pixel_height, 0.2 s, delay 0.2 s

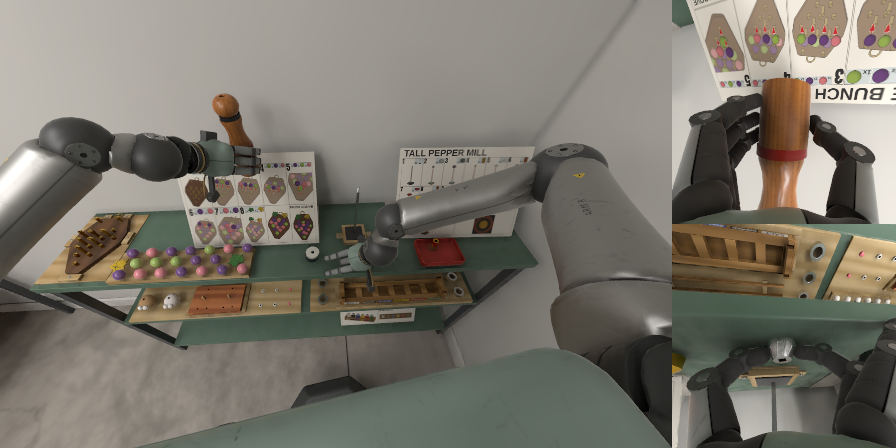R 64 632 388, -16 89 42, -96 -5 -26, 23, tips 0 -24 128, 23 103 129, 0 18 130, -23 95 135. L -242 332 515, 25 53 81, -96 0 29, 52, tips 0 36 145, 23 -32 146, 0 -34 146, -23 -30 147. Base. Camera 635, 0 76 65, 100 0 0

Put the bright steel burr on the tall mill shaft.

R357250045500504499485t500510496i500489509m500486493r500494505 L243157303500500500485t500472492i500515497m500517497r500512498 B500500500
